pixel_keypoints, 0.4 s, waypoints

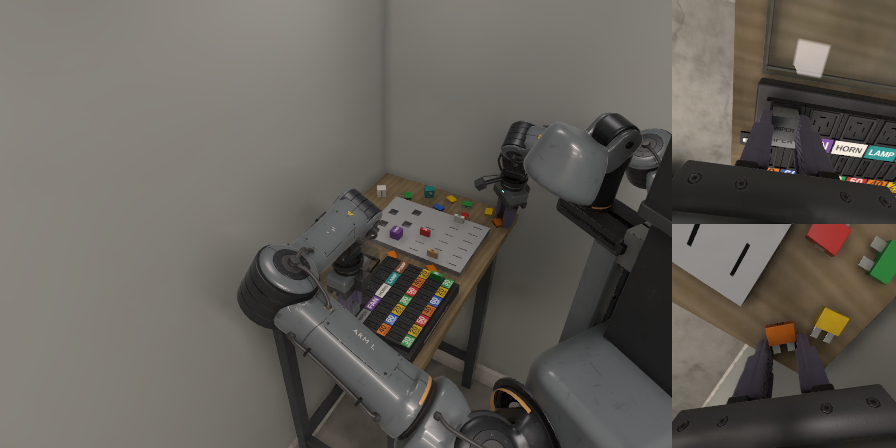R 472 -15 1425, 5 73 68, -22 -66 72, 28. L 34 182 1150, 7 76 65, 57 -57 60, 27. Base. Camera 948, -7 -77 -64

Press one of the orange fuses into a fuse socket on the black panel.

R674441500669498502663484498 L511563500521605504506631496 B500500500
